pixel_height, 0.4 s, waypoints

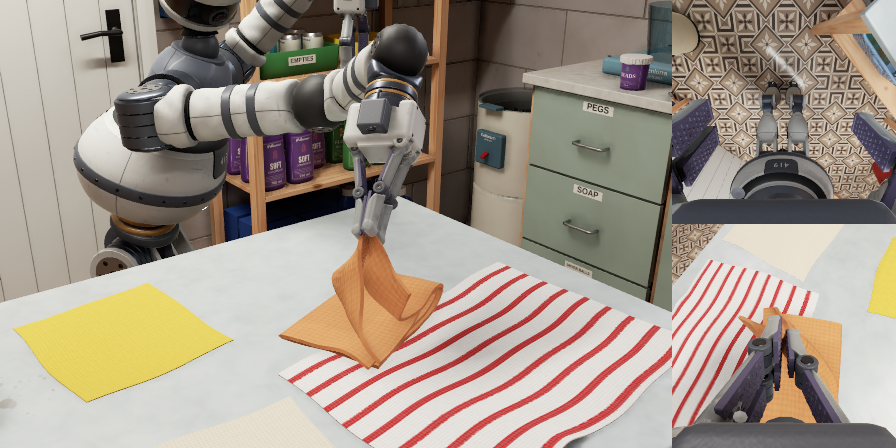R 33 321 786, -19 70 -69, -91 14 39, 3. L 26 255 1390, 0 100 0, -16 0 -99, 120. Camera 451, 0 38 93, 100 1 0

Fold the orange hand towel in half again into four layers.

R363241110508498491497
